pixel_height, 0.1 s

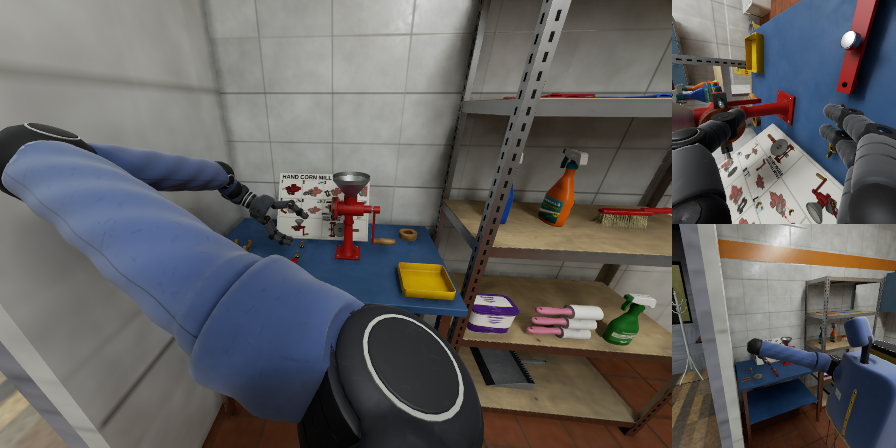R -153 412 827, 84 54 -8, -54 84 4, 102, tips 0 -63 176, 15 62 178, -15 62 178. Base. Head -75 25. Camera 552, 0 43 90, 100 0 0

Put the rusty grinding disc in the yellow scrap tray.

R299219160498500472500t500499501i500500500m500500500 B500500500 E500500
